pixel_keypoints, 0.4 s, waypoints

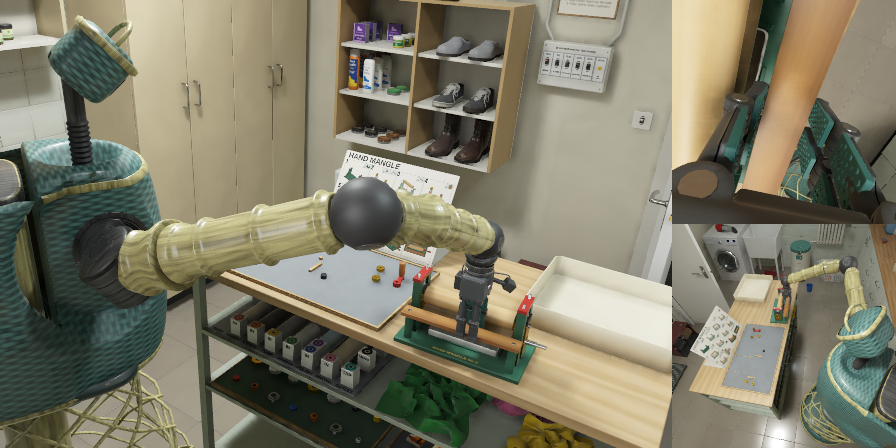R 318 242 1446, -4 91 41, -50 33 -80, 39. Base. Camera 908, 4 -91 -41

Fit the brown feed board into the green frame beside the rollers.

R639588502635646499628660504 B500500500
